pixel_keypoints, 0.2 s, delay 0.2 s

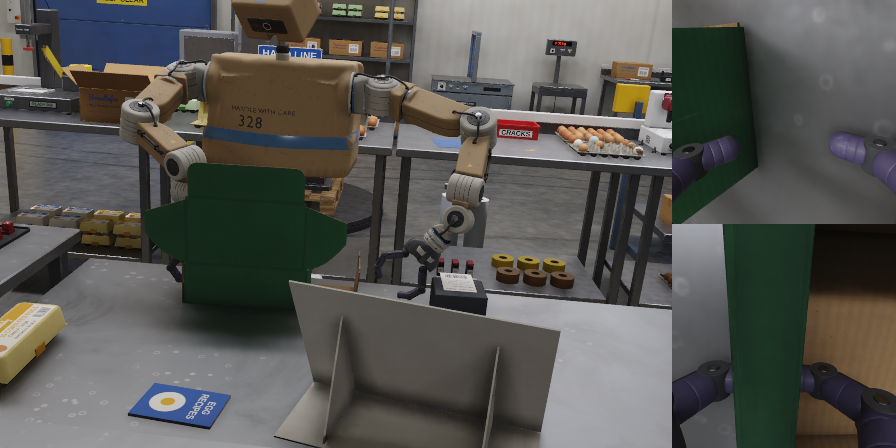R -343 149 1729, 1 96 30, 100 0 -3, 4, tips 0 -19 130, 0 1 129. L 127 151 1718, -68 69 24, 73 66 18, 57, tips 0 37 135, 0 -36 136. Base. Camera 693, 6 -95 -30

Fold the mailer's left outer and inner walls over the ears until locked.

R357522501357591501364591501t500514492i500482487 L571549502545613502523577501i500499499 B500500500
